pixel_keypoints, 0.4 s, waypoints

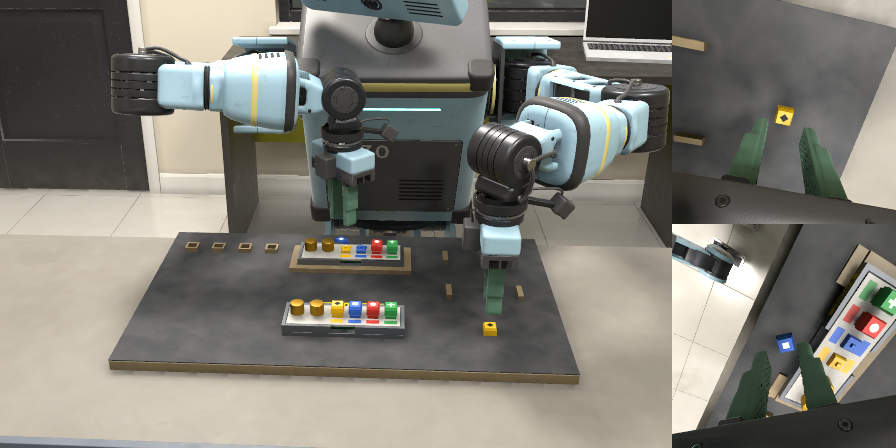R 12 -16 1362, 1 90 43, 60 34 -72, 26. L 214 101 1112, 1 90 43, -10 43 -90, 30. Base. Camera 644, -1 -90 -43

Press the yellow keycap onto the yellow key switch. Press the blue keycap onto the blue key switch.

R505403507499496506513509508 L659512509655644507651613510 B500500500
